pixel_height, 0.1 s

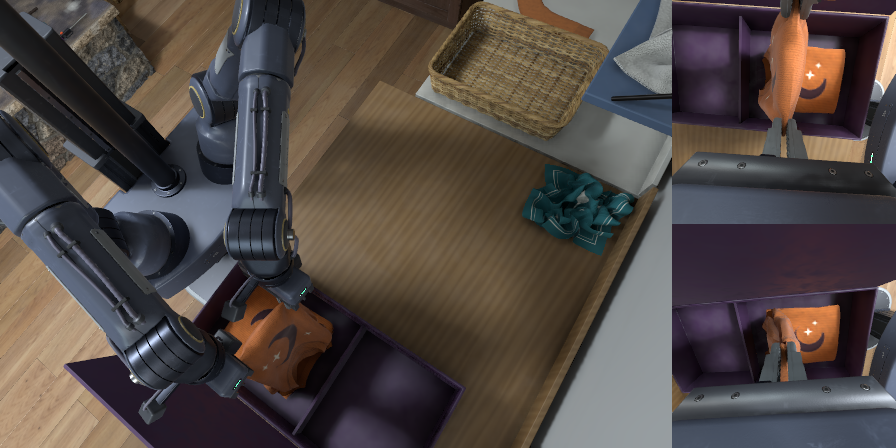R -259 725 41, 5 100 -3, -82 6 57, 8. L -180 723 154, -5 98 -18, -82 6 57, 7. Base. Camera 944, -12 92 37, 99 13 0

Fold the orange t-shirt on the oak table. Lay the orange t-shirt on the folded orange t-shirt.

R240370233501500502497 L290300233501500502498 B500500500
